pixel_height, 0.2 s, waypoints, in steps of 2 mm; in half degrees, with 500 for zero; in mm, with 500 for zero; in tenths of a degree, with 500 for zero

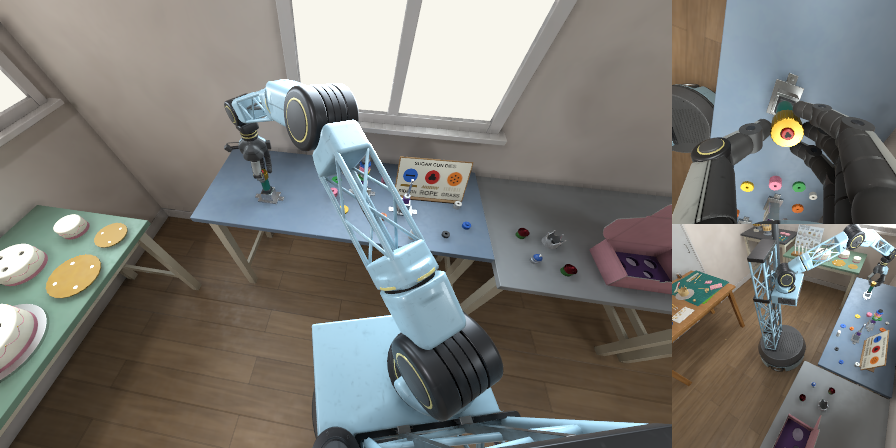R -309 733 791, 0 100 0, -12 0 99, 39, tips 0 -28 175, 30 20 176, 0 34 179, -30 20 176. Base. Camera 1687, 0 81 59, 100 0 0

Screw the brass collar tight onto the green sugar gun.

R260172477500547500485t500511496i500501500m500484496r500501500 B500500500
